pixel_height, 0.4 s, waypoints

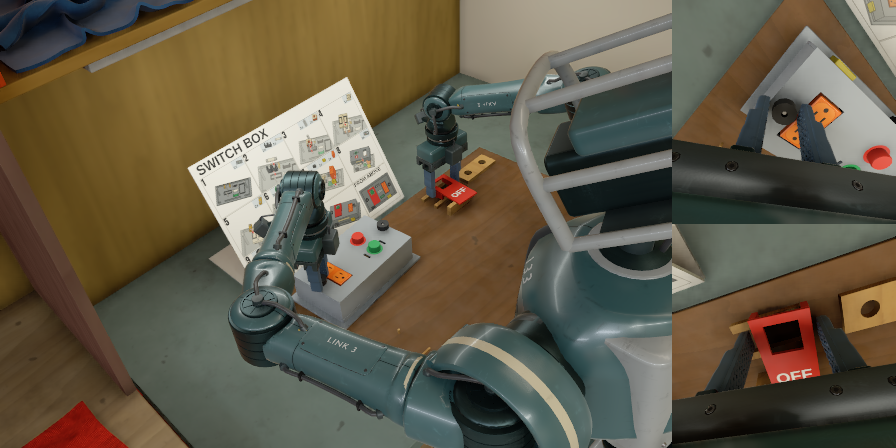R 132 919 1191, 0 100 0, 78 0 63, 65. L -134 865 872, 0 100 0, 26 0 97, 30. Base. Camera 957, -8 64 76, 99 12 0

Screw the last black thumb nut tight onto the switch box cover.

R442183036500500500500 L319277092500390500500 B500500500
